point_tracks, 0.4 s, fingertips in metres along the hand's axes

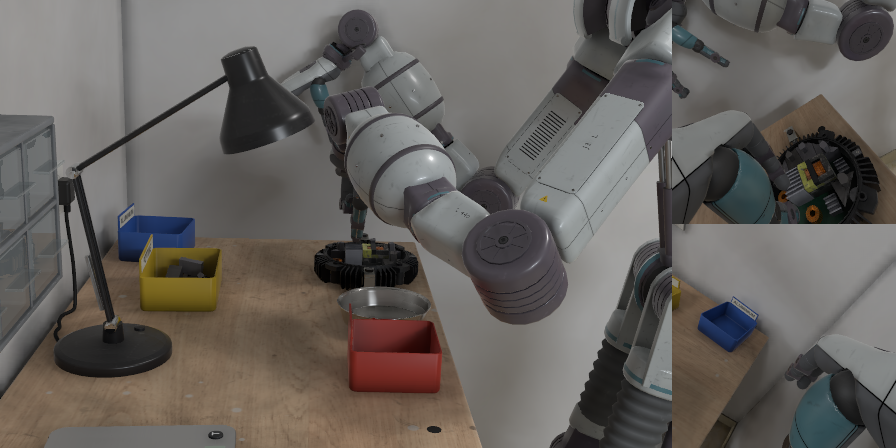R -75 -185 2020, -3 96 27, -100 -2 -2, 119, tips 21 -14 152, 30 130 154, 6 130 155. L 36 6 1724, -4 96 27, 7 27 -96, 7, tips 21 -38 154, 23 -78 155, 9 -54 93. Base. Camera 567, 3 -96 -27
0: (300.5, 77.9, 1.988)
1: (332.4, 135.9, 2.021)
2: (266.4, 134.3, 2.019)
3 thumb: (0.021, -0.014, 0.152)
4 index: (0.030, 0.130, 0.154)
5 middle: (0.006, 0.130, 0.155)
10: (358.0, 160.8, 1.691)
11: (355.8, 228.3, 1.711)
12: (354.5, 224.1, 1.737)
13 thumb: (0.021, -0.038, 0.154)
14 index: (0.023, -0.078, 0.155)
15 middle: (0.009, -0.054, 0.093)
base: (0.000, 0.000, 0.000)

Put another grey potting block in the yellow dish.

0: (300.4, 77.9, 1.988)
1: (332.4, 135.9, 2.021)
2: (266.4, 134.3, 2.019)
10: (391.2, 168.5, 1.704)
11: (387.4, 235.4, 1.724)
12: (389.3, 231.4, 1.749)
14 index: (0.023, -0.079, 0.155)
15 middle: (0.009, -0.054, 0.092)
